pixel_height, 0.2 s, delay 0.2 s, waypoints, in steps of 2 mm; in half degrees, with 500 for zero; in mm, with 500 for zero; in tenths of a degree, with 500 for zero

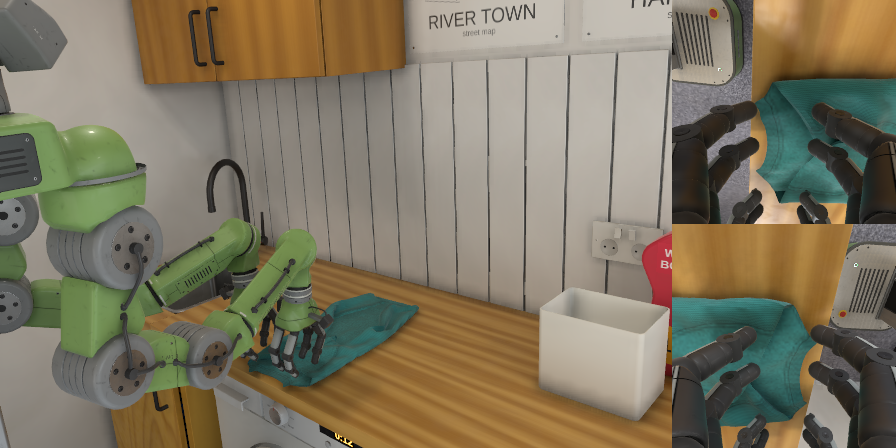R -125 614 1158, -8 99 7, -63 0 -78, 45, tips 19 -30 146, 18 31 147, -18 30 147, -18 -31 147. L -219 614 1236, 7 99 -7, 63 1 78, 45, tips 18 31 146, 18 -31 147, -18 -31 147, -18 31 147. Base. Camera 1567, -2 27 96, 100 8 0

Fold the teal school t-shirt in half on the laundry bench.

R298369467500500500500t500500500i500500500m500500500r500500500 L259354467500500499501t500500500i500500500m500500500r500500500 B500500500
